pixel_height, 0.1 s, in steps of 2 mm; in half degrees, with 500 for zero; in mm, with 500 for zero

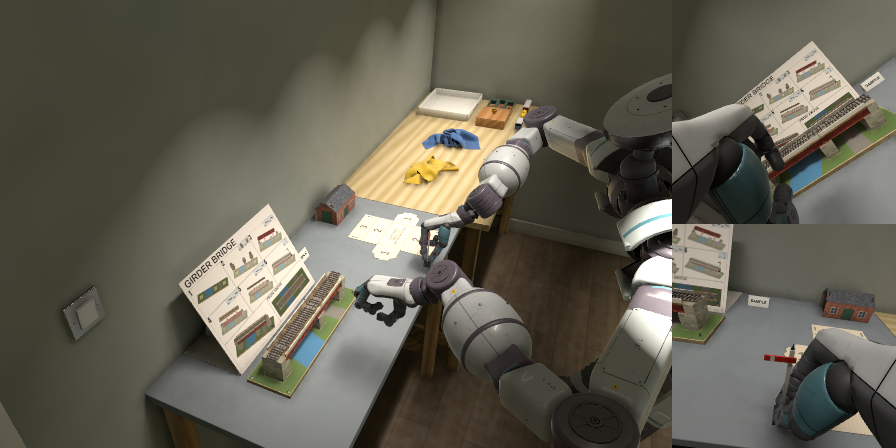R 282 1024 1359, -24 92 -32, -80 0 60, 0, tips 21 48 153, 25 67 155, 9 54 83. L 72 916 969, -34 94 8, 85 34 -40, 8, tips 24 -38 133, 26 -78 135, 9 -55 92. Camera 1939, -1 55 84, 100 2 0

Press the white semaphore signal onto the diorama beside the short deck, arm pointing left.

R427255458t501510497i501490497m500500497 L370315511500500500501t500501500i500499500m500500499
